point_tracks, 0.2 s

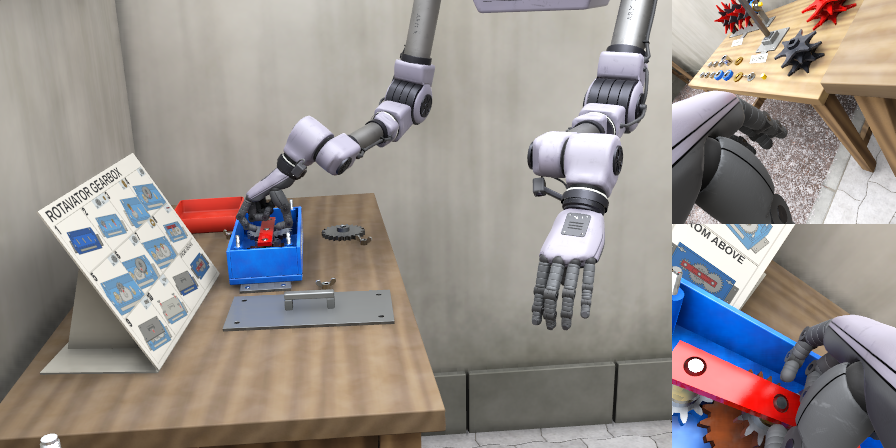R -147 15 1629, 6 95 29, -99 1 17, 23, tips 16 20 108, 23 73 110, 5 43 74, -11 40 66, -27 38 60. L 324 116 1117, 5 96 29, 55 -27 79, 96, tips 15 12 123, 26 -105 124, 5 -106 125, -16 -106 122, -40 -102 103. Base. Camera 1369, -5 -96 -29
0: (261.2, 175.4, 1.594)
1: (276.1, 230.2, 1.626)
2: (256.3, 230.4, 1.633)
3: (0.016, 0.020, 0.108)
4: (0.023, 0.073, 0.110)
5: (0.005, 0.043, 0.074)
6: (-0.011, 0.040, 0.066)
7: (-0.027, 0.038, 0.060)
10: (559.5, 224.1, 1.083)
11: (569.4, 289.2, 1.163)
12: (543.5, 317.1, 1.072)
13: (0.015, 0.012, 0.123)
14: (0.026, -0.105, 0.124)
15: (0.005, -0.106, 0.125)
16: (-0.016, -0.106, 0.122)
17: (-0.040, -0.102, 0.103)
base: (0.000, 0.000, 0.000)

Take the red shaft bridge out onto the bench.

0: (261.6, 179.1, 1.597)
1: (275.0, 233.8, 1.628)
2: (257.9, 233.9, 1.635)
3: (0.016, 0.025, 0.108)
4: (0.023, 0.068, 0.110)
5: (0.005, 0.043, 0.075)
10: (559.4, 224.0, 1.083)
11: (569.2, 289.2, 1.163)
12: (543.3, 317.1, 1.072)
